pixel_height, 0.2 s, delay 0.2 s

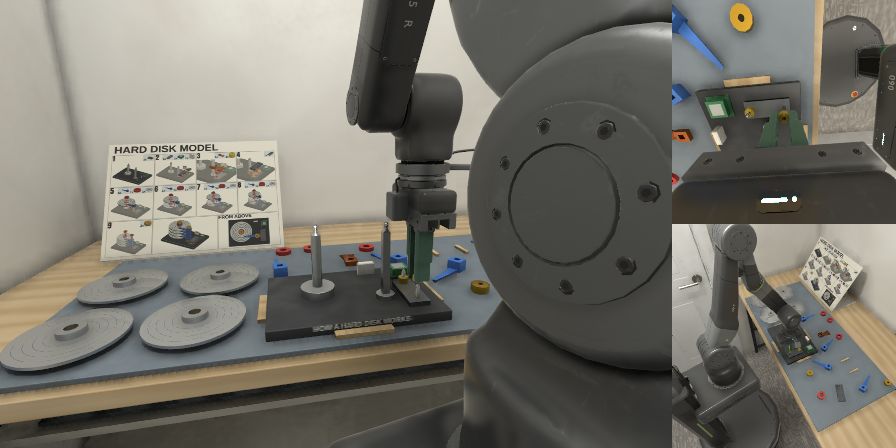R 113 183 453, 0 100 0, 16 0 -99, 14. Base. Camera 261, -1 24 97, 100 3 0

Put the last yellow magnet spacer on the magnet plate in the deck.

R417272072500500500494 B500500500
